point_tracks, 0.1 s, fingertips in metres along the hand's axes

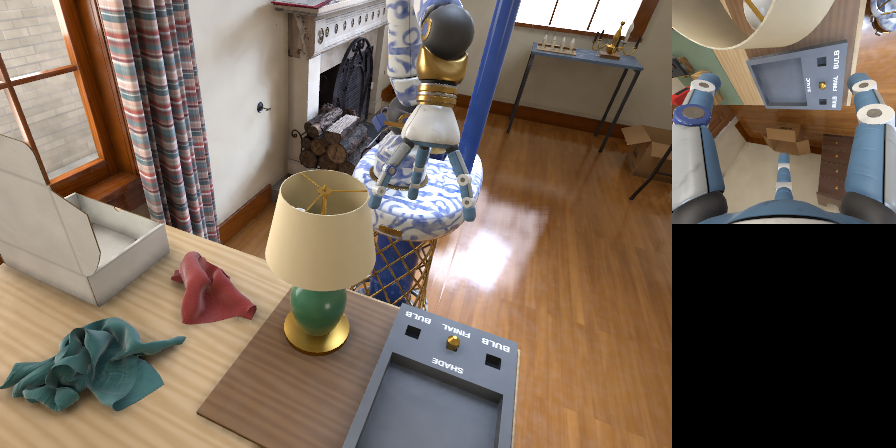R 133 -36 656, -12 96 25, 89 -1 45, 142, tips 0 -82 147, 71 41 147, -71 41 147. Base. Camera 704, 7 -81 -58
0: (430.8, 124.2, 0.626)
1: (375.0, 199.5, 0.619)
2: (456.2, 201.2, 0.692)
3 thumb: (0.000, -0.082, 0.147)
4 index: (0.071, 0.041, 0.147)
5 middle: (-0.071, 0.041, 0.147)
base: (0.000, 0.000, 0.000)

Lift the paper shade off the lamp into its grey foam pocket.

0: (407.7, 102.9, 0.602)
1: (343.7, 177.6, 0.622)
2: (439.2, 184.7, 0.664)
3 thumb: (0.000, -0.083, 0.147)
4 index: (0.071, 0.041, 0.146)
